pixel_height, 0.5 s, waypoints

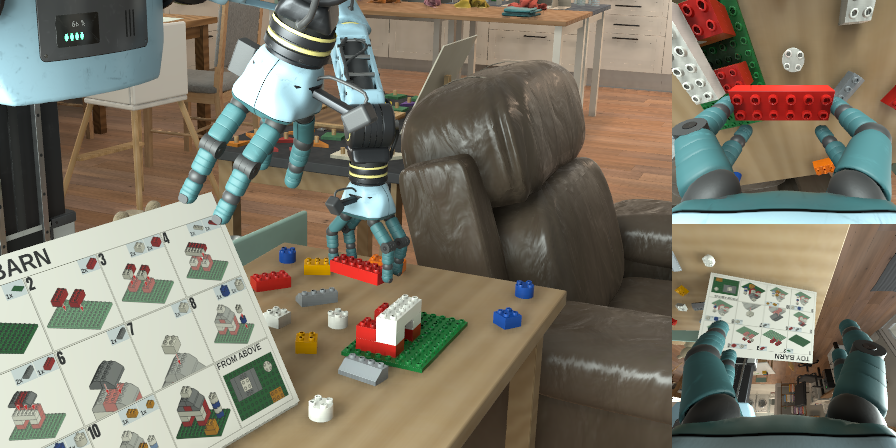R -82 245 899, -35 92 17, -43 0 -90, 112, tips 19 -66 131, 19 66 131, -19 66 131, -19 -66 131. L 53 533 1476, 0 100 0, -75 0 66, 91, tips 19 51 130, 19 -56 130, -19 -45 131, -19 45 131. Base. Camera 626, 0 30 95, 100 -1 0

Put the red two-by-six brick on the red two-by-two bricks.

R244181381m500500500r500500500 L366264103499402500484t500493501i500510501m500500500r500500500 B500500500
